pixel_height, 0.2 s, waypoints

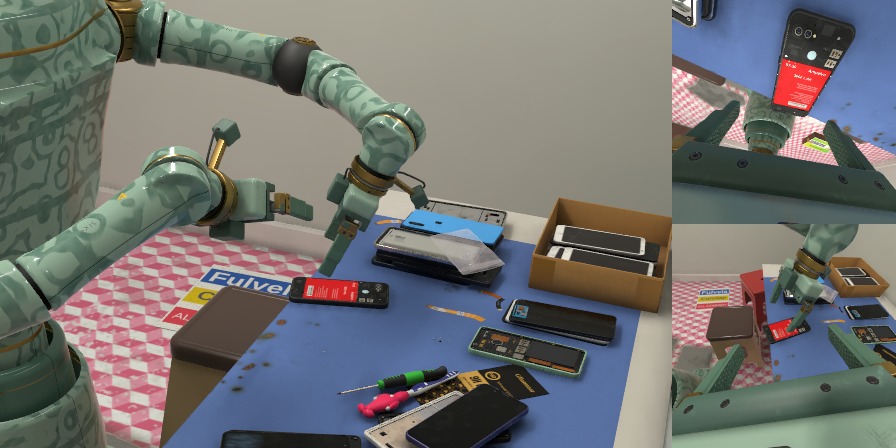R -70 560 1238, 46 49 74, 89 -28 -36, 110. L 21 683 1393, -40 91 3, -7 1 -100, 110. Camera 753, 2 42 91, 100 -4 0

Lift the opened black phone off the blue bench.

R266214194503503501500 L330251066500499501500
